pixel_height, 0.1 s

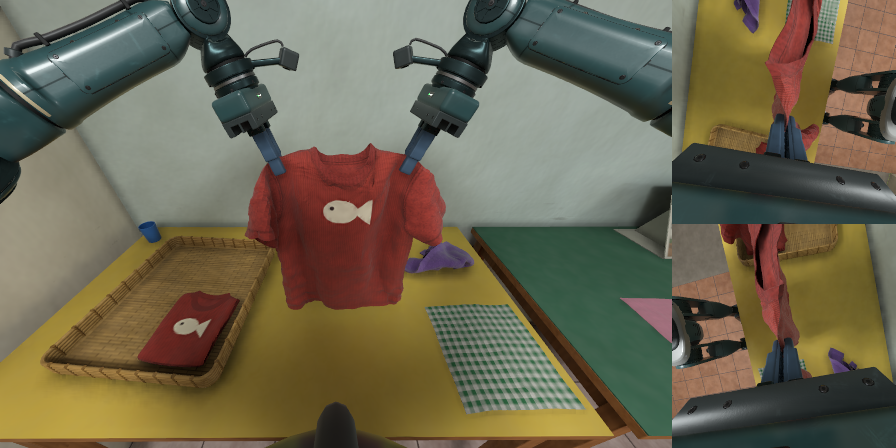R 124 144 386, -37 93 0, 0 0 100, 3. L -100 146 385, 34 94 0, -3 1 -100, 3. Base. Head 0 35. Camera 610, 0 57 82, 100 0 0

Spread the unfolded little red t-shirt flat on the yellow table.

R407162470500500498497 L278165465499497499497 B500500500 E500500
